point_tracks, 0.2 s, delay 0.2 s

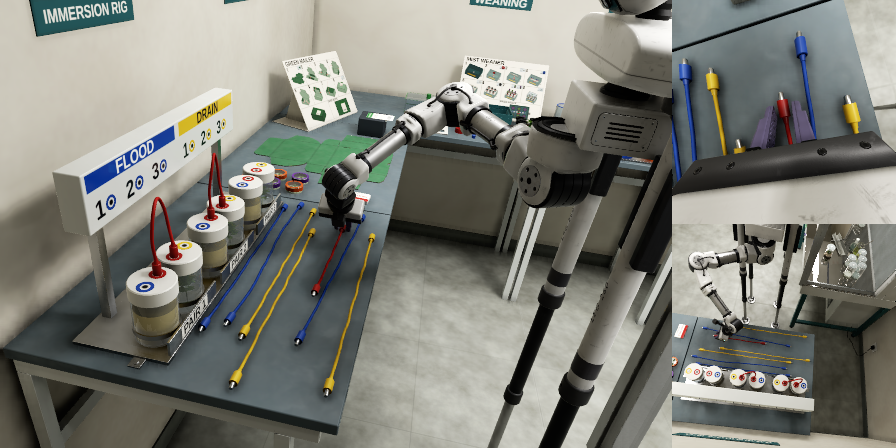R 19 4 1341, 5 46 89, 97 18 -15, 23. Camera 668, 8 -87 -48
0: (340.2, 202.8, 1.235)
1: (334.3, 223.2, 1.344)
2: (349.5, 226.1, 1.338)

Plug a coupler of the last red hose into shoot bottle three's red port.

0: (340.3, 203.3, 1.237)
1: (338.3, 224.2, 1.345)
2: (345.5, 225.6, 1.343)
